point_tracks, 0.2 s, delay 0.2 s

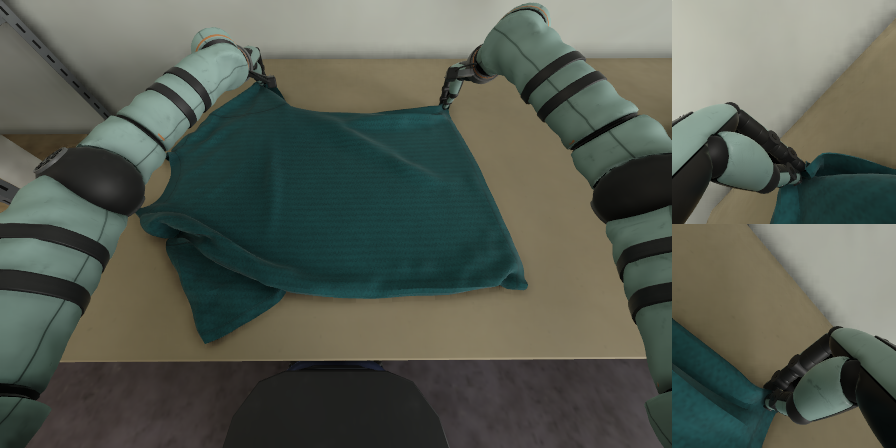R 270 -300 556, 0 44 90, 0 -90 44, 0, tips 12 33 104, 18 42 105, 3 39 105. L -193 -374 583, 0 8 100, 0 100 -8, 0, tips 10 -36 105, 18 -40 105, 2 -42 107. Base. Head 0 40. Camera 363, 0 -49 -87
0: (469.8, 46.5, 0.448)
1: (444.6, 104.7, 0.551)
2: (442.8, 99.4, 0.560)
3: (0.012, 0.033, 0.104)
4: (0.018, 0.042, 0.105)
5: (0.003, 0.039, 0.105)
10: (241.8, 37.9, 0.464)
11: (260.7, 83.0, 0.583)
12: (260.9, 75.7, 0.584)
13: (0.010, -0.036, 0.105)
14: (0.018, -0.040, 0.105)
15: (0.002, -0.042, 0.107)
base: (0.000, 0.000, 0.000)
head: (0.000, 0.698)

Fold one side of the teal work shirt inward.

0: (473.0, 42.5, 0.436)
1: (446.5, 102.4, 0.540)
2: (444.7, 96.9, 0.549)
3: (0.017, 0.066, 0.084)
4: (0.014, 0.016, 0.090)
5: (0.004, 0.029, 0.098)
10: (236.6, 25.2, 0.440)
11: (257.3, 76.7, 0.558)
12: (257.6, 69.4, 0.560)
13: (0.018, -0.071, 0.084)
14: (0.015, -0.018, 0.092)
15: (0.005, -0.026, 0.098)
